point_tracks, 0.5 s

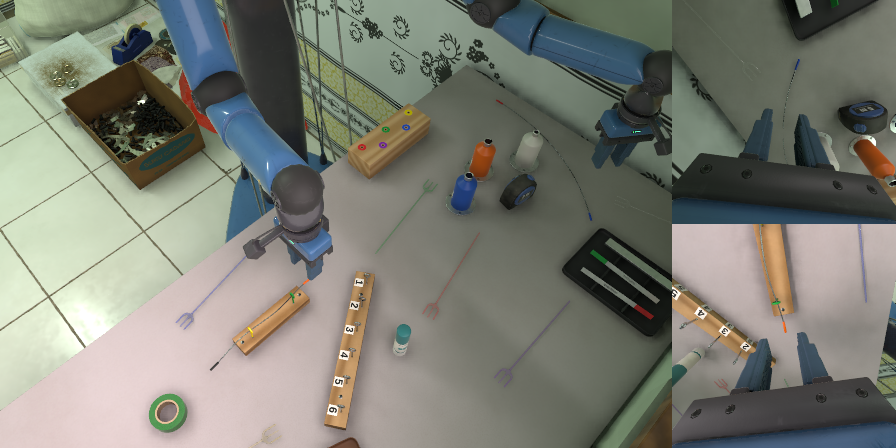R -54 72 998, 1 54 84, -69 -61 40, 34. L 548 -132 1116, 1 54 84, -99 11 -6, 30. Base. Camera 995, -1 -54 -84
0: (301.0, 226.8, 0.898)
1: (315.3, 272.3, 0.987)
2: (295.3, 253.2, 1.009)
10: (632.8, 115.8, 1.016)
11: (594.7, 159.1, 1.115)
12: (618.7, 156.5, 1.118)
base: (0.000, 0.000, 0.000)

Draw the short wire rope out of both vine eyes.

0: (301.5, 233.0, 0.915)
1: (315.5, 277.2, 1.004)
2: (295.8, 258.2, 1.026)
10: (628.3, 122.7, 1.032)
11: (591.2, 164.7, 1.131)
12: (614.9, 162.2, 1.134)
